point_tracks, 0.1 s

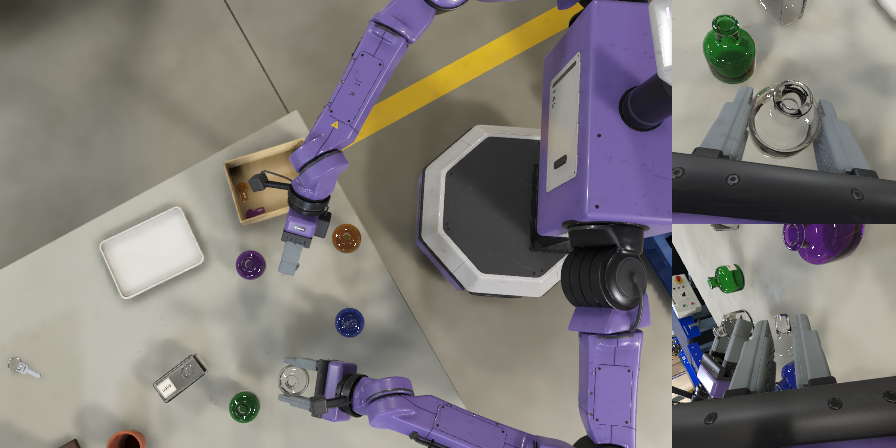R -82 67 1167, -27 79 55, 9 -54 83, 21. L -80 276 1180, -80 -4 60, 14 -98 13, 54. Camera 1265, -1 -13 -99
0: (304.5, 205.6, 1.101)
1: (286.1, 268.0, 1.150)
2: (289.6, 254.3, 1.183)
10: (344.7, 391.5, 1.108)
11: (293.0, 357.7, 1.185)
12: (286.8, 399.8, 1.176)

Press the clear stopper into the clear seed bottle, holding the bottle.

0: (304.6, 197.6, 1.087)
1: (286.8, 256.5, 1.147)
2: (292.3, 251.0, 1.163)
10: (341.9, 381.7, 1.066)
11: (295.8, 340.6, 1.147)
12: (283.2, 376.3, 1.140)
